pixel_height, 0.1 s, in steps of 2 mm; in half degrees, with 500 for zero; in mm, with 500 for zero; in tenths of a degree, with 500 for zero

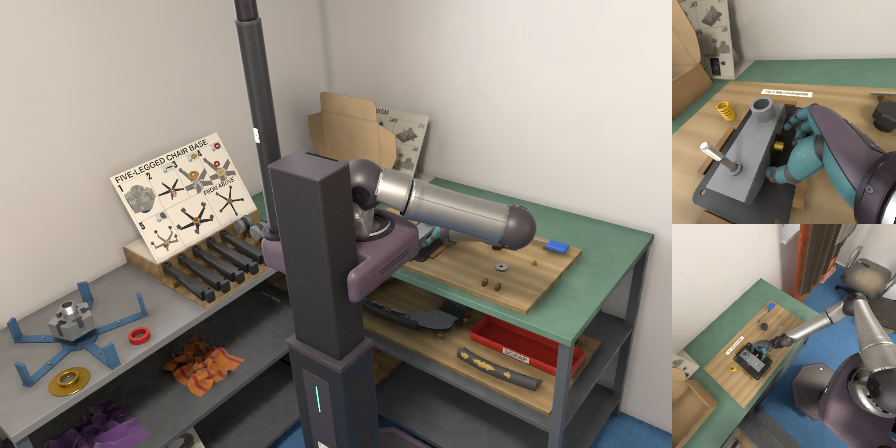R 213 1030 1677, -50 73 47, 68 0 73, 46, tips 15 5 124, 15 88 125, 6 44 72, -10 39 63, -21 39 58. Base. Camera 1853, -5 49 87, 100 9 0

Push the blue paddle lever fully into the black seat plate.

R433238412500500500499t500501500i500500500m500500502r500501503l501500500 B500500500
